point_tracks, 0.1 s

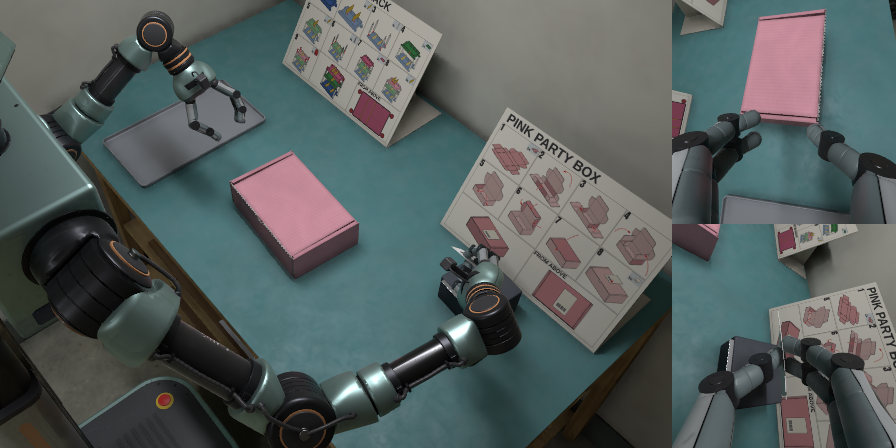R 243 68 1252, 5 -34 94, 58 -75 -30, 0, tips 0 -7 144, 12 5 145, -12 6 146. L -230 -208 1470, 52 72 45, -74 65 -18, 43, tips 0 31 145, 12 -30 147, -12 -29 147. Base. Camera 1231, 0 -62 -79
0: (480.2, 289.5, 1.139)
1: (466.7, 264.8, 1.255)
2: (473.9, 256.6, 1.249)
3: (0.000, -0.007, 0.144)
4: (0.012, 0.005, 0.145)
5: (-0.012, 0.006, 0.146)
10: (190.7, 77.7, 1.416)
11: (214.2, 133.6, 1.464)
12: (237.2, 114.9, 1.476)
13: (0.000, 0.031, 0.145)
14: (0.012, -0.030, 0.147)
15: (-0.012, -0.029, 0.147)
base: (0.000, 0.000, 0.000)

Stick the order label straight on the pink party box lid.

0: (456.6, 292.0, 1.121)
1: (445.5, 266.2, 1.237)
2: (452.6, 257.9, 1.230)
3: (0.000, 0.003, 0.140)
4: (0.012, -0.004, 0.141)
5: (-0.012, -0.003, 0.142)
10: (190.7, 77.7, 1.416)
11: (214.1, 133.6, 1.464)
12: (237.3, 114.9, 1.476)
14: (0.012, -0.029, 0.147)
15: (-0.012, -0.030, 0.147)
